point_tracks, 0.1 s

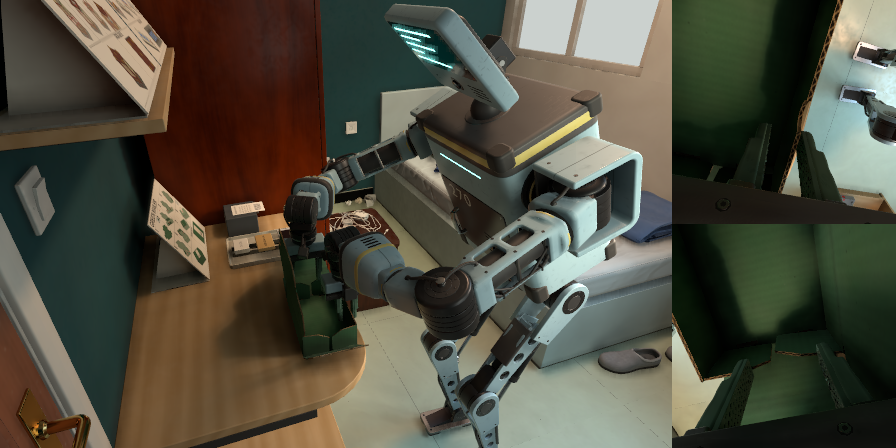R -82 146 1145, 1 88 48, -96 15 -25, 60. L 27 227 1059, 5 87 48, 96 -18 23, 26. Base. Camera 1517, -3 -87 -49
0: (302.6, 238.8, 1.088)
1: (319.0, 273.9, 1.155)
2: (290.4, 279.3, 1.135)
10: (344.0, 274.0, 1.001)
11: (354.2, 310.6, 1.064)
12: (337.1, 314.7, 1.054)
base: (0.000, 0.000, 0.000)

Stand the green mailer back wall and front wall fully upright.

0: (303.3, 241.5, 1.092)
1: (320.5, 275.8, 1.160)
2: (292.2, 281.7, 1.141)
10: (343.9, 265.1, 0.986)
11: (354.3, 302.8, 1.049)
12: (336.9, 306.9, 1.039)
